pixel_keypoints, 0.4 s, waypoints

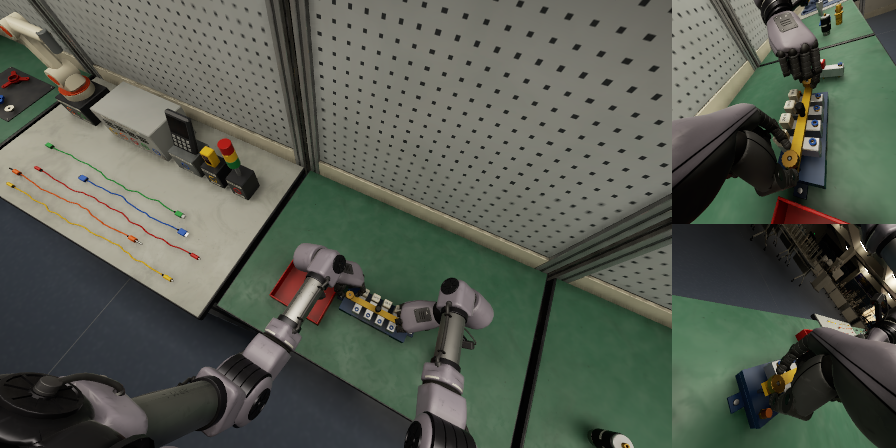R 206 289 860, -6 32 94, -99 13 -11, 15, tips 15 25 124, 22 67 126, 5 43 74, -11 40 66, -27 38 59. L 41 209 897, -1 62 79, -99 10 -9, 16, tips 15 -25 124, 22 -69 125, 5 -43 74, -11 -40 66, -27 -37 59. Base. Camera 1806, 0 -44 -90

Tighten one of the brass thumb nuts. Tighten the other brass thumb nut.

R592650502572643501568651497t501506499i500493498m500500500r500500500l500500499 L507567517509606501515598507t501497500i500504500m500500499r500500499l500500499 B500500500
